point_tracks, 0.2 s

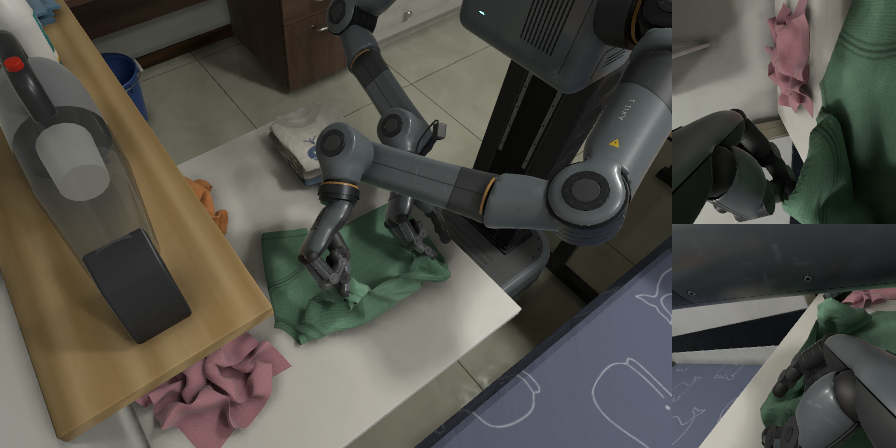R 174 36 822, 62 78 6, -70 59 -41, 16, tips 17 24 123, 25 69 125, 6 44 75, -13 40 67. L 13 104 737, 47 88 10, 82 -48 32, 0, tips 9 -52 118, 23 -38 118, 6 -46 63, -14 -42 56. Base. Camera 1496, 0 -57 -82
0: (392.0, 189.8, 0.815)
1: (440.3, 237.4, 0.829)
2: (427.8, 249.8, 0.815)
3: (0.017, 0.024, 0.123)
4: (0.025, 0.069, 0.125)
5: (0.006, 0.044, 0.075)
6: (-0.013, 0.040, 0.067)
10: (306.7, 222.2, 0.726)
11: (348.4, 285.7, 0.741)
12: (338.1, 292.3, 0.734)
13: (0.009, -0.052, 0.118)
14: (0.023, -0.038, 0.118)
15: (0.006, -0.046, 0.063)
16: (-0.014, -0.042, 0.056)
base: (0.000, 0.000, 0.000)

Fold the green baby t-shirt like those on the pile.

0: (391.1, 188.1, 0.816)
1: (440.3, 234.6, 0.832)
2: (425.6, 249.1, 0.815)
3: (0.017, 0.020, 0.123)
4: (0.026, 0.074, 0.125)
6: (-0.013, 0.040, 0.066)
10: (306.7, 222.1, 0.726)
11: (348.4, 285.6, 0.741)
12: (338.1, 292.3, 0.734)
13: (0.018, -0.053, 0.119)
14: (0.024, -0.043, 0.120)
15: (0.006, -0.045, 0.063)
16: (-0.013, -0.042, 0.057)
